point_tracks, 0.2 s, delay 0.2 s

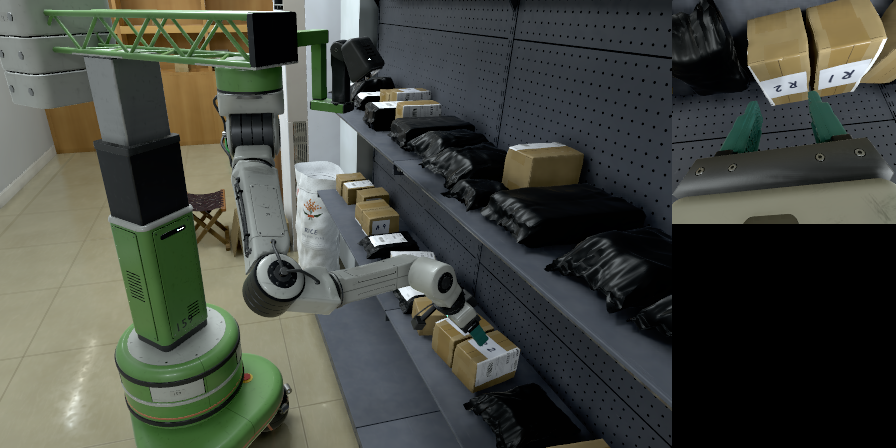R 324 254 1102, 54 63 56, -40 -40 83, 58. Camera 867, 0 -90 -43
0: (451.2, 302.9, 1.035)
1: (482.0, 339.6, 1.070)
2: (461.0, 320.2, 1.134)

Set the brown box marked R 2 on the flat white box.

0: (459.5, 302.6, 1.047)
1: (488.7, 340.0, 1.082)
2: (467.5, 320.9, 1.147)
